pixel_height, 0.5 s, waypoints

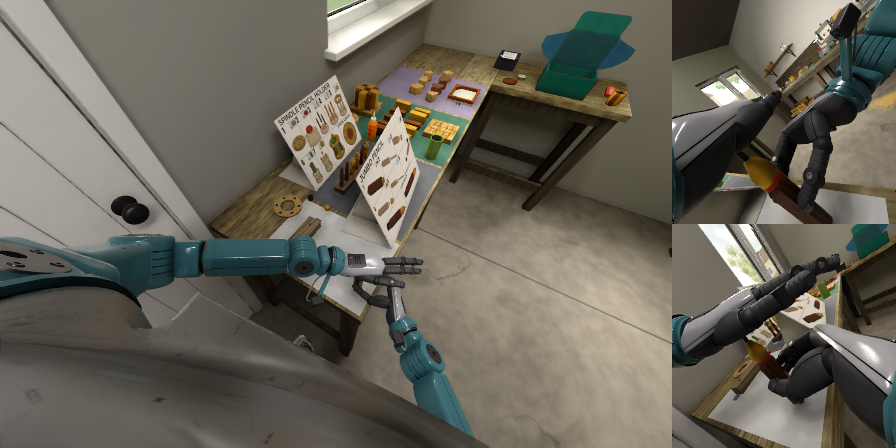R 64 598 264, -84 20 50, 50 -5 86, 17, tips 15 29 124, 23 61 125, 6 61 125. L 113 579 256, 46 88 4, -88 47 -7, 30, tips 55 -104 74, 26 -143 97, 4 -153 102. Base. Head 25 53. Camera 668, 0 80 60, 100 0 0

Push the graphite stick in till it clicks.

R359280071500500500486t503521493i499488496m499491496 L379281082500500500501i500500500m500500500 B500500500 E499500
